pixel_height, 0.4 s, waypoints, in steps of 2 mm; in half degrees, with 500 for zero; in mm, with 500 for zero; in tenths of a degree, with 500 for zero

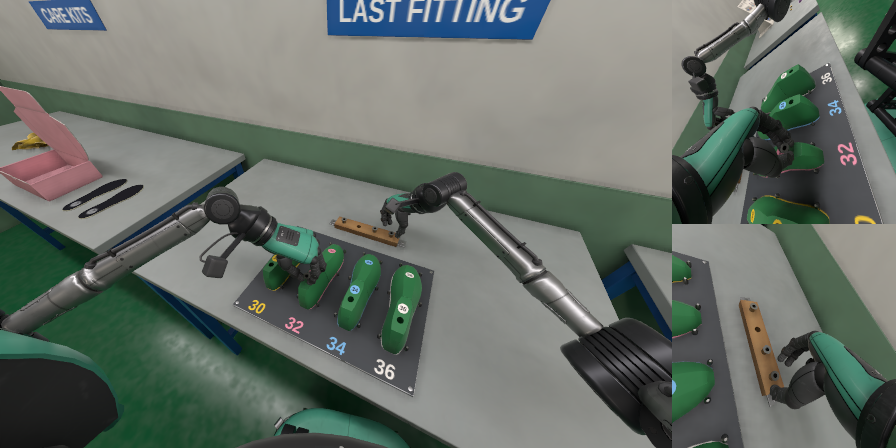R 155 453 453, 0 100 0, -36 0 93, 39, tips 15 20 124, 23 73 125, 7 74 126, -10 40 66, -22 39 60. L -69 413 267, 7 100 4, -100 7 6, 3, tips 15 -36 123, 24 -55 125, 7 -53 124, -10 -42 56, -22 -41 51. Base. Camera 1356, -1 69 72, 100 1 0

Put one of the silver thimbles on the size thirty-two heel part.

R391230444500500500485t500507500i500491500m500490500r500500500l500501500 L306276472500500500504t500503500i500498500m500498500r500500500l501501501 B500500500
